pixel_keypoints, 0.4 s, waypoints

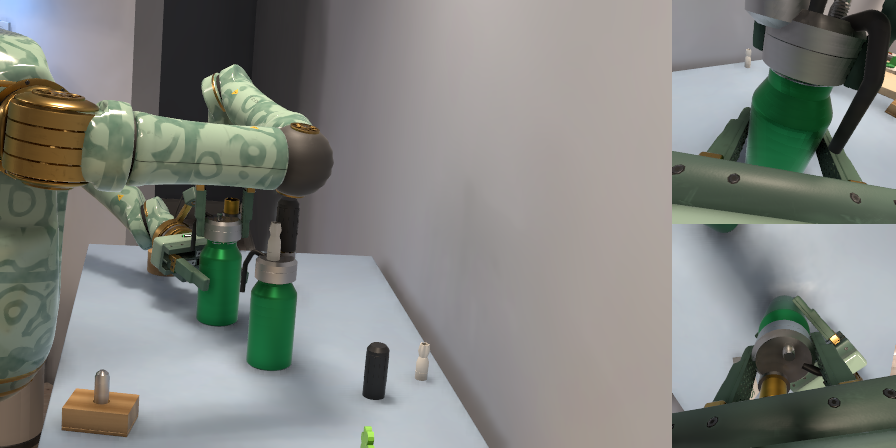R -176 7 1704, -8 97 25, -98 -3 -22, 58. L -178 85 1718, 64 41 -65, -74 11 -66, 65. Base. Camera 1457, 9 -96 -25

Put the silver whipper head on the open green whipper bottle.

R391393500425507503348504498 L344532500366586502405576499 B500500500
